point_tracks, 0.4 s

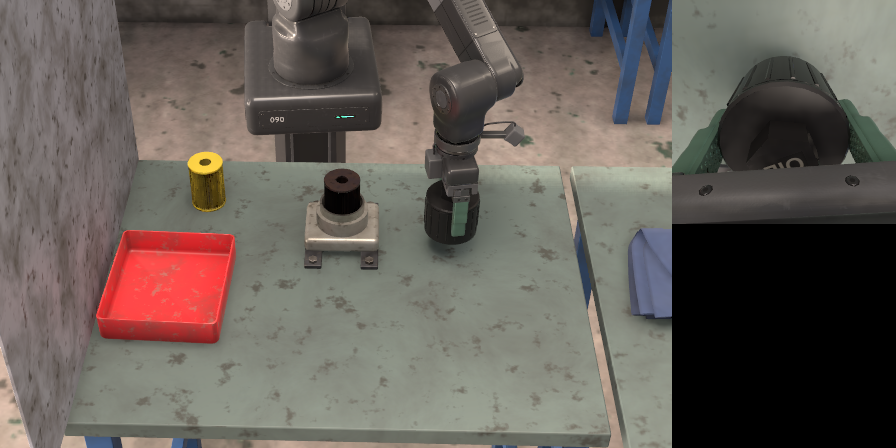R 184 -23 1774, 1 76 66, 13 65 -75, 83. Camera 1221, -1 -76 -65
0: (455.6, 147.6, 1.695)
1: (444.3, 187.8, 1.812)
2: (457.8, 229.5, 1.735)

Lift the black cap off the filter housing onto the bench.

0: (454.0, 168.4, 1.721)
1: (441.6, 201.4, 1.848)
2: (457.7, 254.3, 1.751)
